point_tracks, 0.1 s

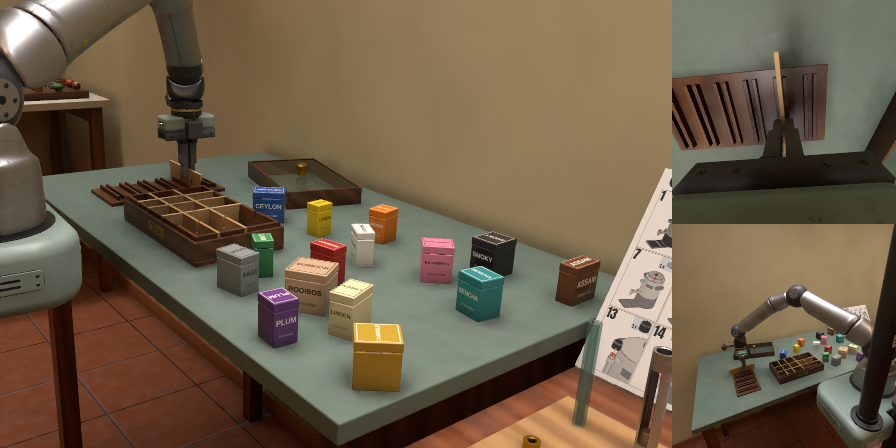R -318 -114 1515, -4 95 31, 80 -15 58, 4. Base. Camera 411, 4 -95 -31
0: (185.3, 114.2, 1.478)
1: (181.6, 170.6, 1.508)
2: (191.8, 169.4, 1.522)
base: (0.000, 0.000, 0.000)

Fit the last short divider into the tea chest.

0: (185.2, 109.1, 1.475)
1: (182.3, 165.6, 1.506)
2: (190.9, 164.6, 1.518)
